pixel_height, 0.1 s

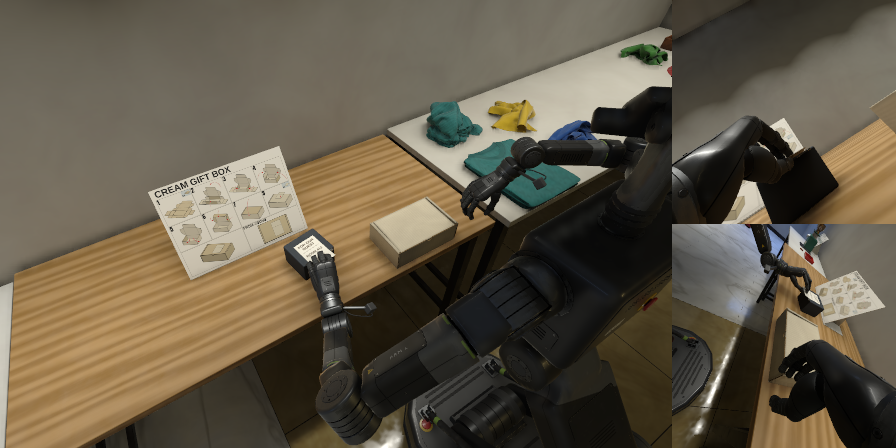R 408 811 810, 0 100 0, -97 0 -22, 36, tips 15 21 124, 21 72 125, 4 73 126, -12 73 121, -28 75 109. L -73 864 686, -21 42 88, 10 91 -40, 0, tips 16 -43 124, 21 -54 126, 5 -54 125, -13 -52 122, -27 -51 109. Base. Camera 943, -3 72 69, 100 4 0

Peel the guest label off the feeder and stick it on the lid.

R478212132500500500501t500500500l500500500 L325259084499500499500t502482492i499514494m500506497r501506497l500500500 B500500500
